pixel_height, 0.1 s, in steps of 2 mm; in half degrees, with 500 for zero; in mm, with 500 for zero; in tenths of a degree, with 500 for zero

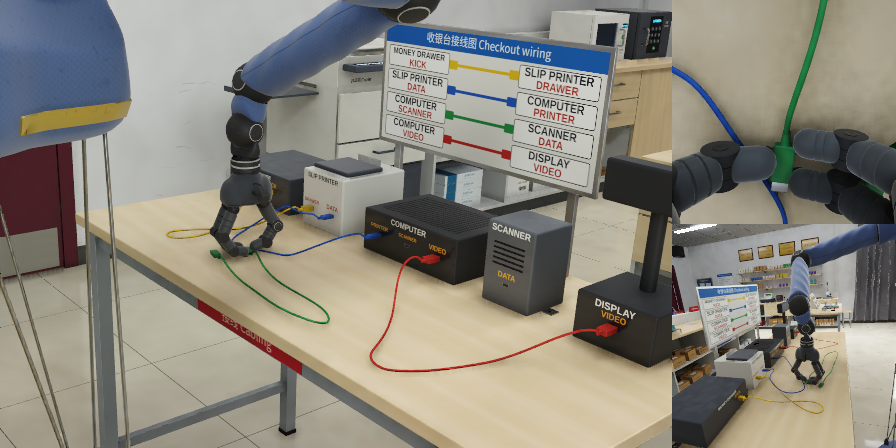R -163 624 1710, 3 100 1, -87 3 -50, 9, tips 0 -17 158, 15 15 160, -15 15 160. Base. Camera 1426, 1 31 95, 100 -4 0

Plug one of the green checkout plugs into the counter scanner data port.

R247252400499500504491t500510494i500491495m500492495 B500500500
